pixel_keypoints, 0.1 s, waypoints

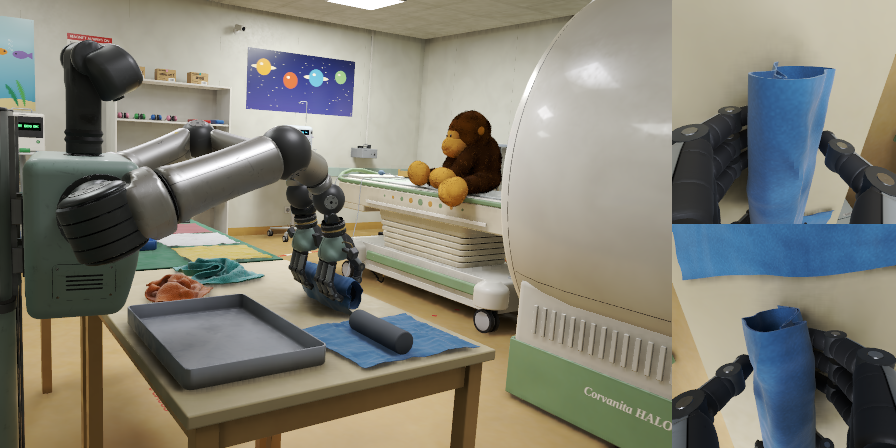R 18 162 1457, 15 95 28, -83 27 -48, 50, tips 0 -37 145, 23 25 146, 0 31 147, -23 30 147. L -54 144 1576, 15 95 27, 83 -27 48, 51, tips 0 39 145, 23 -27 146, 0 -30 147, -23 -30 146. Base. Camera 1233, 5 -99 -15

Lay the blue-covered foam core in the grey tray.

R498518497515580495497591500t500508499i500498500m500493499r500494499 L471506497487563495470574500t500490499i500503500m500505499r500506499 B500500500
